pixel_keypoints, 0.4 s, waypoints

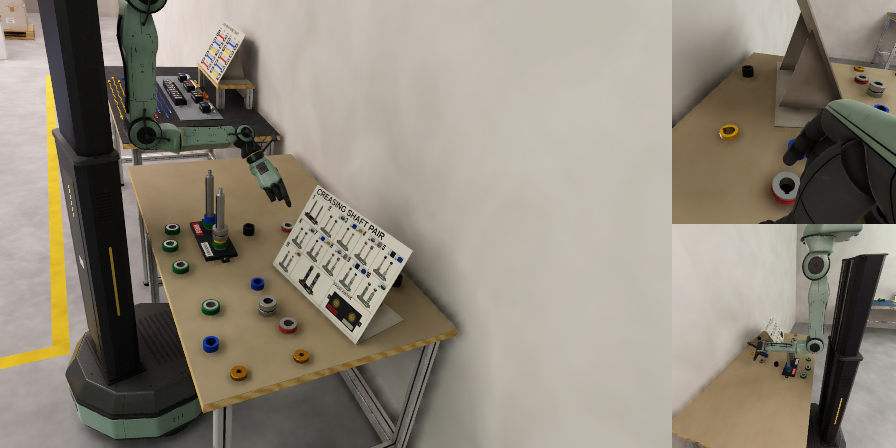R -188 -99 1773, 36 69 63, 36 52 -77, 46, tips 20 11 148, 19 100 150, 8 52 89, -13 48 80. Base. Camera 947, 13 -85 -51

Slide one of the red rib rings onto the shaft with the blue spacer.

R428427505445464490442474492t500500500i500500500m500500500r500500500
